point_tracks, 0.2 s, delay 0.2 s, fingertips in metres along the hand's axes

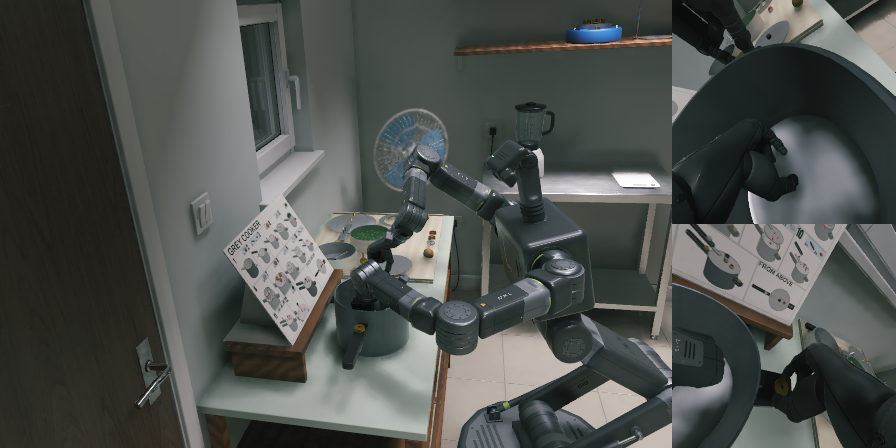R 138 149 1665, 7 92 38, -81 -17 57, 9, tips 14 30 124, 16 64 125, 7 45 63, -10 43 56, -22 42 51. L 106 302 1591, 7 97 24, 7 23 -97, 19, tips 15 -23 125, 15 -70 125, 6 -43 75, -10 -40 66, -22 -39 60. Base. Camera 911, -7 -92 -38
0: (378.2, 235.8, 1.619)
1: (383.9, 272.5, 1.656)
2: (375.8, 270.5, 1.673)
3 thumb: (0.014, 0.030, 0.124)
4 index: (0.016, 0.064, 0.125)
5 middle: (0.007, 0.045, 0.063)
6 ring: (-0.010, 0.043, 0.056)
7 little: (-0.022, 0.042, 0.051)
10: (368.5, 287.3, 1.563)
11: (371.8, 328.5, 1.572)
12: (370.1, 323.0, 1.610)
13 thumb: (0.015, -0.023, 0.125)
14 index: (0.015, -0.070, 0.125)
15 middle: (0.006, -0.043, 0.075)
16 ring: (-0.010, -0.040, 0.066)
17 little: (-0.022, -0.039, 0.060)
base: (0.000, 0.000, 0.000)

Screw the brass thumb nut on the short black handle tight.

0: (377.5, 236.2, 1.619)
1: (384.0, 273.1, 1.654)
2: (374.5, 270.7, 1.674)
3 thumb: (0.014, 0.026, 0.124)
4 index: (0.016, 0.067, 0.125)
6 ring: (-0.010, 0.044, 0.055)
7 little: (-0.021, 0.041, 0.051)
10: (368.5, 293.8, 1.569)
11: (372.4, 335.5, 1.571)
12: (370.5, 329.8, 1.613)
14 index: (0.014, -0.079, 0.126)
16 ring: (-0.010, -0.040, 0.067)
17 little: (-0.021, -0.040, 0.059)
base: (0.000, 0.000, -0.001)
